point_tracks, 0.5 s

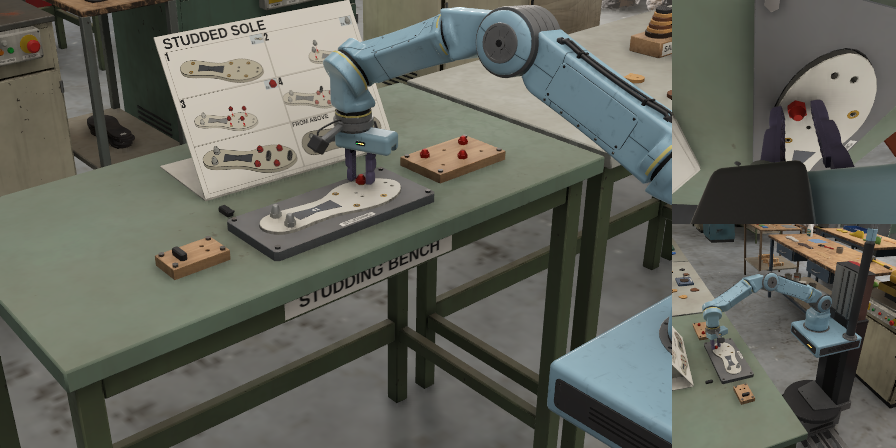R 33 -89 1697, 3 89 45, 87 20 -45, 26. Base. Camera 1608, -3 -89 -45
0: (352.3, 108.6, 1.643)
1: (342.3, 170.3, 1.707)
2: (365.0, 174.9, 1.687)
base: (0.000, 0.000, 0.000)

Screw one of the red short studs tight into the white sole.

0: (353.0, 111.0, 1.631)
1: (343.5, 178.6, 1.674)
2: (364.8, 172.2, 1.697)
